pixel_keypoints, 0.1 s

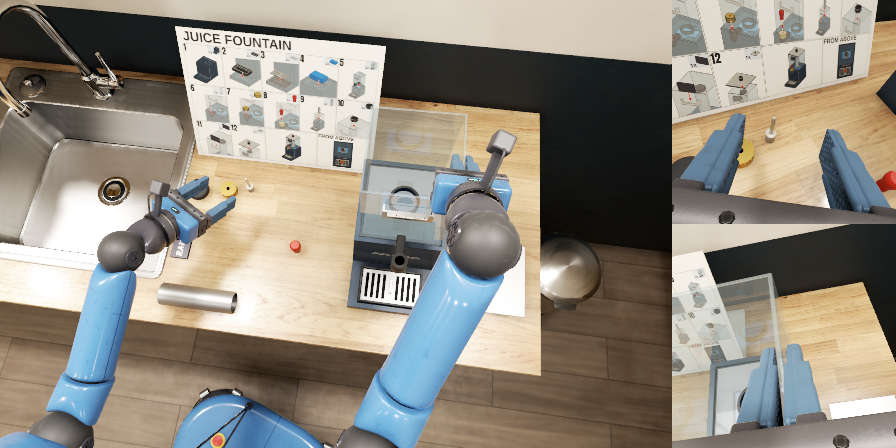R 191 -88 692, 13 -50 86, 99 12 -8, 8. L -244 -62 926, 54 -49 68, 79 58 -21, 64. Base. Camera 992, -2 -32 -95

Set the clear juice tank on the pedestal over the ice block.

R635473501617415498631417500 L333497499394471499364436499 B500500500
